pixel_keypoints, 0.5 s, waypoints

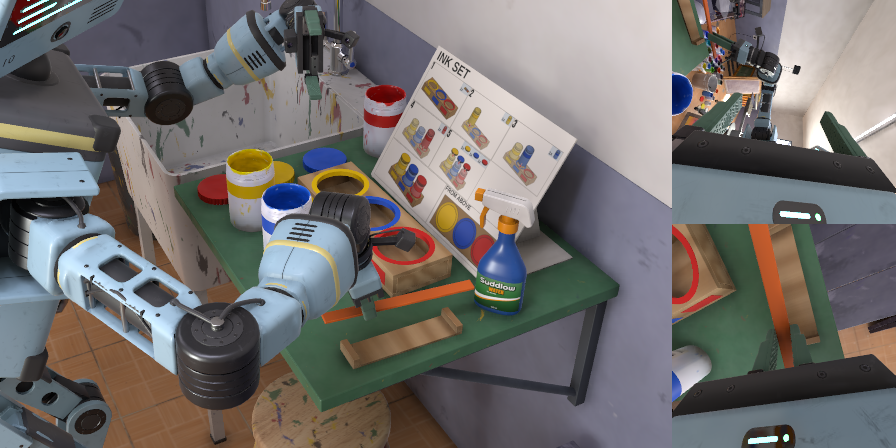R 48 130 1404, 20 67 72, 33 64 -69, 19. L -36 -277 1526, 13 58 -81, 1 -81 -58, 110. Base. Camera 1854, 0 -81 -58

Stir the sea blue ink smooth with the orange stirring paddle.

R503445482506481494504498508 L471217500478206500478309500
